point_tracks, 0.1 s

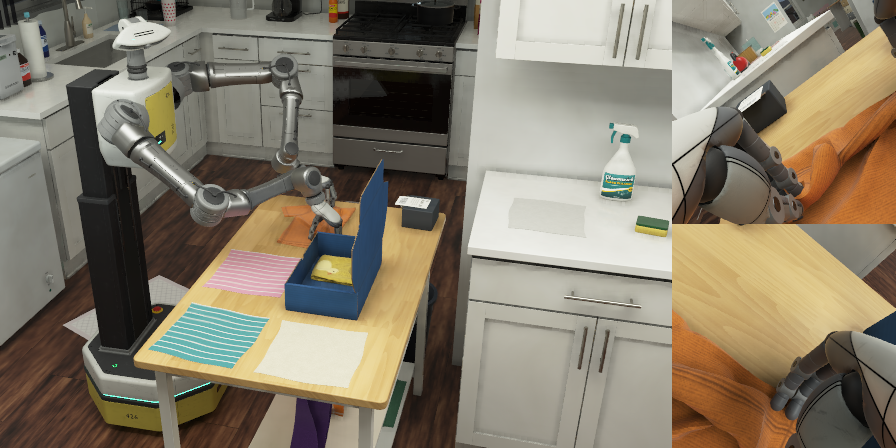R -39 53 2616, -25 83 49, 94 34 -10, 46, tips 11 5 135, 24 67 134, 6 67 133, -11 74 131. L -31 -58 2806, 30 88 36, -92 17 35, 0, tips 17 -40 135, 26 -54 136, 8 -54 137, -11 -51 131. Base. Camera 1245, 0 -89 -45
0: (332.2, 208.7, 2.557)
1: (314.4, 235.4, 2.619)
2: (332.6, 242.0, 2.613)
3: (0.011, 0.005, 0.135)
4: (0.024, 0.067, 0.134)
5: (0.006, 0.067, 0.133)
6: (-0.011, 0.074, 0.131)
10: (316.1, 176.9, 2.763)
11: (323.8, 207.4, 2.809)
12: (328.9, 206.4, 2.802)
13: (0.017, -0.040, 0.135)
14: (0.026, -0.054, 0.136)
15: (0.008, -0.054, 0.137)
16: (-0.011, -0.051, 0.131)
base: (0.000, 0.000, 0.000)

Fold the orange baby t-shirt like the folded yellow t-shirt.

0: (332.2, 209.4, 2.558)
1: (313.8, 235.8, 2.620)
2: (332.8, 242.8, 2.614)
3: (0.012, 0.010, 0.134)
4: (0.025, 0.073, 0.135)
5: (0.006, 0.074, 0.136)
6: (-0.011, 0.074, 0.132)
10: (316.3, 177.0, 2.763)
11: (323.9, 207.5, 2.810)
12: (329.0, 206.6, 2.802)
13: (0.019, -0.053, 0.131)
14: (0.023, -0.046, 0.133)
15: (0.007, -0.048, 0.134)
